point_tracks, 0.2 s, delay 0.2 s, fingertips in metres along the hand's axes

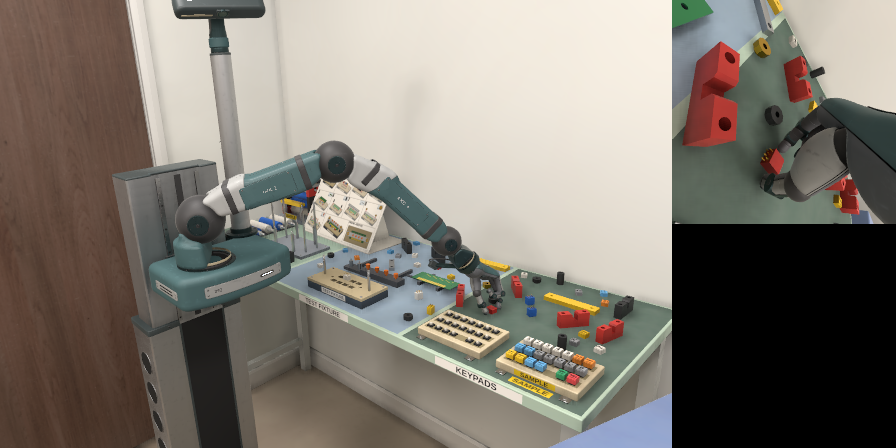R 419 222 1368, 23 97 1, 85 -21 48, 20, tips 15 23 125, 15 71 125, 6 44 74. Base. Camera 1518, -6 -95 -30
0: (480.7, 262.3, 1.367)
1: (485.6, 307.9, 1.358)
2: (496.0, 303.7, 1.377)
3 thumb: (0.015, 0.023, 0.125)
4 index: (0.015, 0.071, 0.125)
5 middle: (0.006, 0.044, 0.074)
base: (0.000, 0.000, 0.000)

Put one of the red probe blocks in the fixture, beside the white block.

0: (480.7, 262.3, 1.367)
1: (487.0, 307.3, 1.361)
2: (494.6, 304.2, 1.375)
3 thumb: (0.015, 0.031, 0.125)
4 index: (0.015, 0.064, 0.126)
